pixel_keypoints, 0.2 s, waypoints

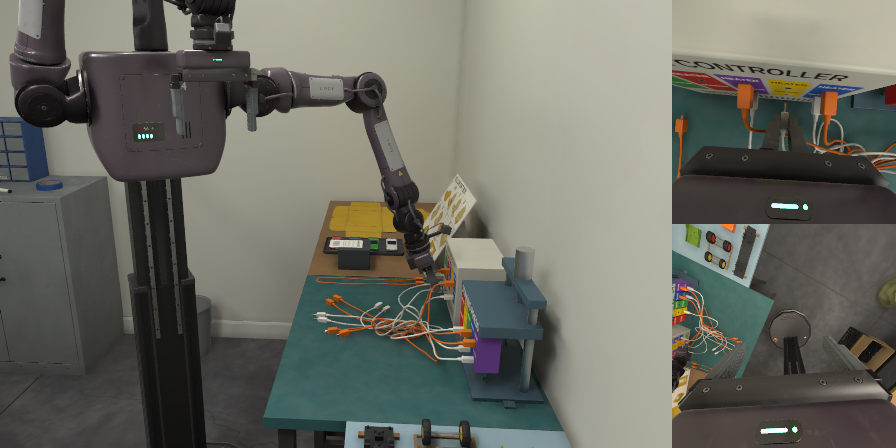R -200 -165 927, -1 96 29, -89 13 -44, 110. L 281 176 1549, 40 88 24, -7 29 -95, 11. Base. Camera 706, 0 -96 -29

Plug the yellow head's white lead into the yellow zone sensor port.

R377241500 L585536500601594503600589496 B500500500
